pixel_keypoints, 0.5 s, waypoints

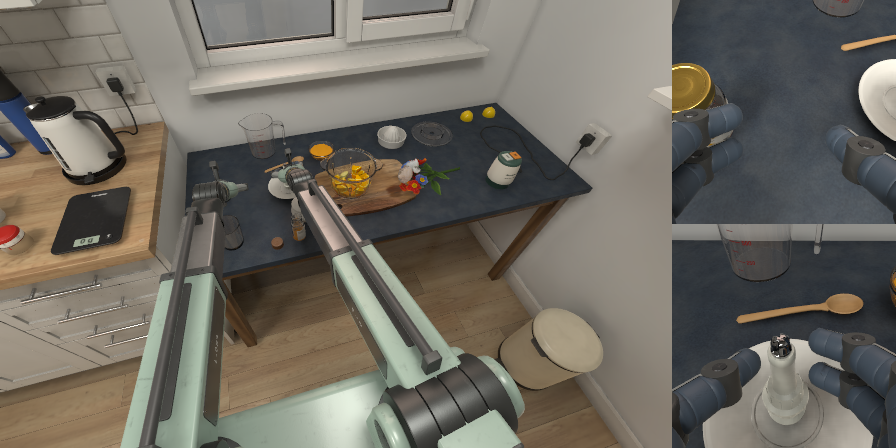R -178 -196 1092, -32 -31 89, 93 -29 23, 29, tips 0 -23 145, 12 23 146, -12 23 146. L -336 -111 958, -15 -18 97, 98 -16 13, 50, tips 0 34 145, 12 -33 146, -12 -33 146. Camera 830, 0 -62 -78

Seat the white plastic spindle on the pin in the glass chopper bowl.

R456425499441419498457413500t500501500i500498500m500498500 L384450500403443499383448501t500500500i500500500m500500500
